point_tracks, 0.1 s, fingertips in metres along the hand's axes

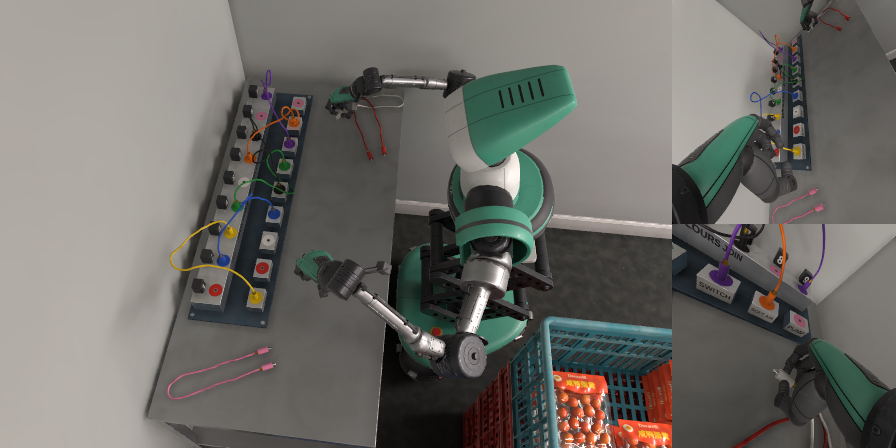R 15 -369 1837, 2 51 86, -90 -36 23, 1, tips 17 36 105, 19 59 107, 6 45 63, -10 43 56, -22 42 51. L -47 135 1243, -22 58 78, 36 79 -49, 12, tips 17 -28 107, 17 -66 108, 6 -44 74, -10 -40 66, -21 -39 60. Base. Camera 1412, -2 -52 -86
0: (338.9, 90.2, 1.734)
1: (341.9, 116.5, 1.835)
2: (336.5, 114.7, 1.839)
3 thumb: (0.017, 0.036, 0.105)
4 index: (0.019, 0.059, 0.107)
5 middle: (0.006, 0.045, 0.063)
6 ring: (-0.010, 0.043, 0.056)
7 little: (-0.022, 0.042, 0.051)
10: (325.6, 253.5, 1.149)
11: (317.2, 287.1, 1.235)
12: (312.6, 275.6, 1.251)
13 thumb: (0.017, -0.028, 0.107)
14 index: (0.017, -0.066, 0.108)
15 middle: (0.006, -0.044, 0.074)
16 ring: (-0.010, -0.040, 0.066)
17 little: (-0.021, -0.039, 0.060)
base: (0.000, 0.000, 0.000)

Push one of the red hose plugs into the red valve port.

0: (342.8, 91.3, 1.730)
1: (345.7, 117.3, 1.832)
2: (340.1, 116.1, 1.835)
3 thumb: (0.021, 0.060, 0.088)
4 index: (0.024, 0.034, 0.088)
6 ring: (-0.010, 0.044, 0.056)
10: (325.6, 253.5, 1.149)
11: (317.2, 287.1, 1.235)
12: (312.6, 275.5, 1.251)
14 index: (0.017, -0.065, 0.108)
